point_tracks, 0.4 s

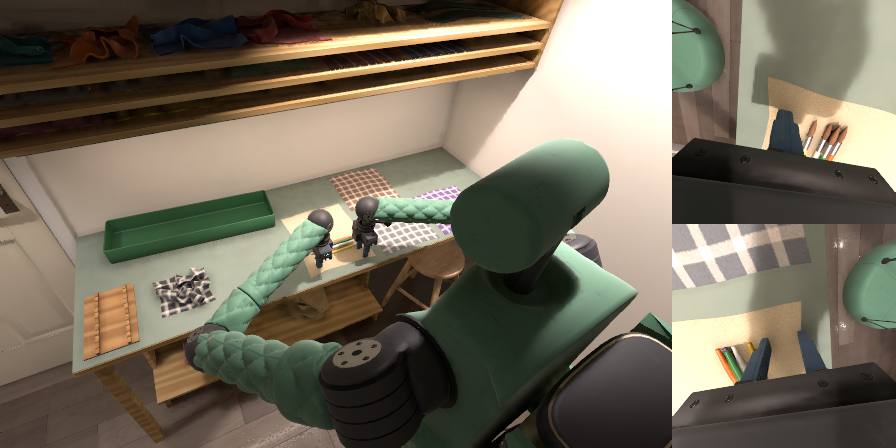R 102 101 1409, -4 74 67, 44 62 -65, 38. L -62 148 1344, -5 74 67, -44 -62 65, 0. Base. Camera 1045, 4 -74 -68
0: (364.4, 226.5, 1.328)
1: (357.8, 244.4, 1.428)
2: (365.1, 254.4, 1.390)
10: (318.8, 240.2, 1.263)
11: (317.1, 261.4, 1.351)
12: (319.3, 265.1, 1.338)
base: (0.000, 0.000, 0.000)

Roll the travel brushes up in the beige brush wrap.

0: (364.0, 225.8, 1.330)
1: (357.4, 243.7, 1.430)
2: (364.8, 253.6, 1.392)
10: (318.2, 239.4, 1.267)
11: (314.5, 257.1, 1.367)
12: (320.9, 267.9, 1.329)
